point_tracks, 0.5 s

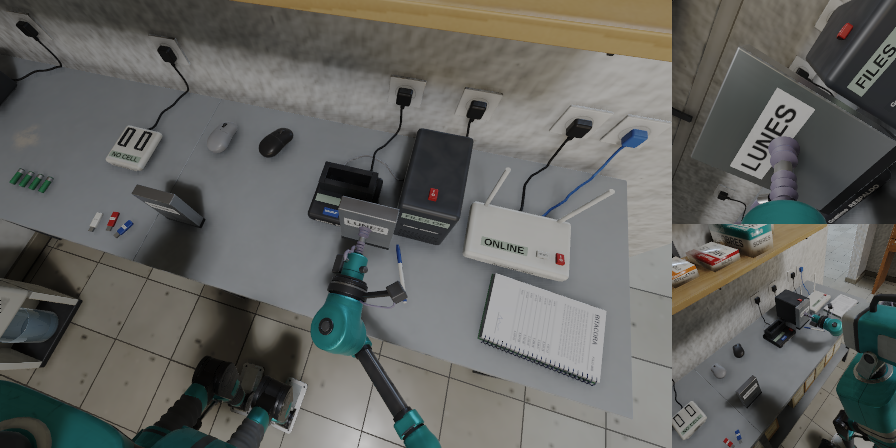R 54 10 568, 29 -90 34, 72 43 54, 0. Camera 725, -7 -37 -93
0: (346.3, 291.8, 0.528)
1: (360.5, 225.9, 0.563)
2: (367.8, 230.5, 0.574)

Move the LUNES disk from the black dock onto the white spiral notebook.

0: (416.2, 324.9, 0.511)
1: (426.5, 254.8, 0.545)
2: (432.8, 259.0, 0.556)
